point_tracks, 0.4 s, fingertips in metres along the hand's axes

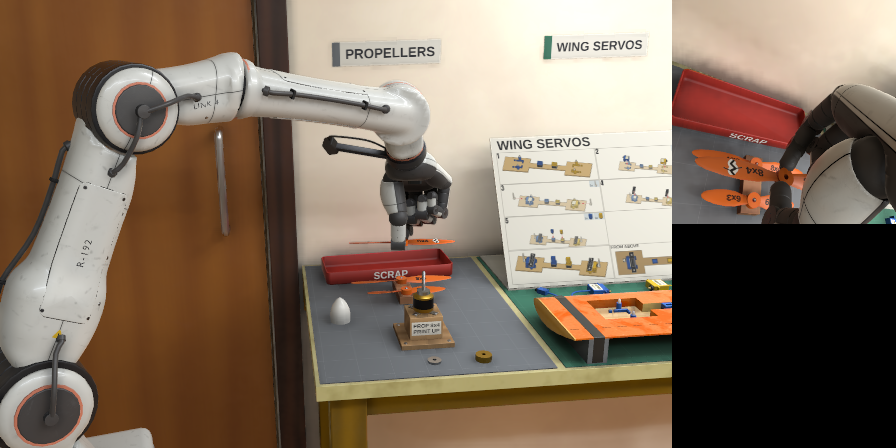R 120 40 1271, 4 96 29, 28 -29 92, 6, tips 25 46 154, 26 82 157, 9 64 89, -14 60 80, -31 59 72. Camera 517, -3 -96 -29
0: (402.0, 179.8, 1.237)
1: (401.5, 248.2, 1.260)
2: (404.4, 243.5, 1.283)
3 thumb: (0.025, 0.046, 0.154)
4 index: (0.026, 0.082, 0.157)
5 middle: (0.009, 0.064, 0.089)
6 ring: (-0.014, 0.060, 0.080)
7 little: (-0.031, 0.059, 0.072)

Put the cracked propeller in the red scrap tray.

0: (390.3, 177.3, 1.339)
1: (390.5, 240.3, 1.362)
2: (392.6, 237.3, 1.380)
3 thumb: (0.025, 0.052, 0.152)
4 index: (0.027, 0.077, 0.153)
6 ring: (-0.014, 0.061, 0.079)
7 little: (-0.030, 0.059, 0.073)
